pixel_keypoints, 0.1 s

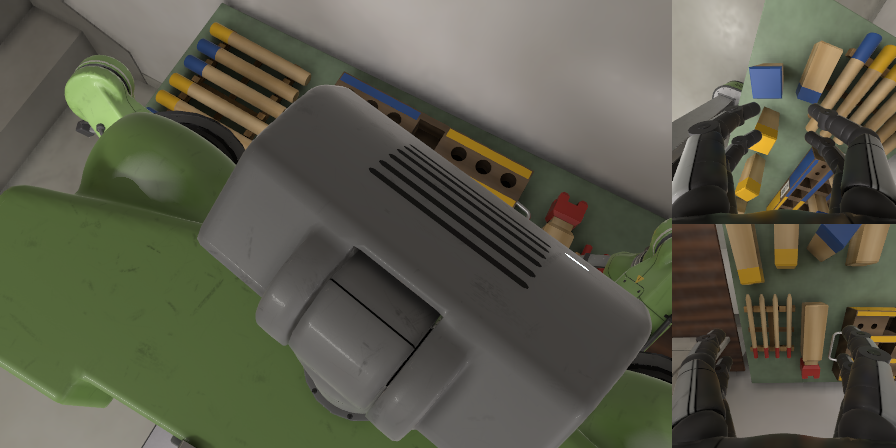R 428 113 984, 1 31 95, -87 -46 16, 126, tips 18 -74 147, 18 74 147, -18 74 147, -18 -74 147. L -318 -105 1107, 4 33 94, 15 -94 32, 53, tips 19 34 147, 18 -35 147, -18 -35 147, -18 34 147. Base. Camera 1199, -2 -31 -95

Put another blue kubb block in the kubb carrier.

L279390504306406503298458505i500500500m500500500r500500500 B500500500
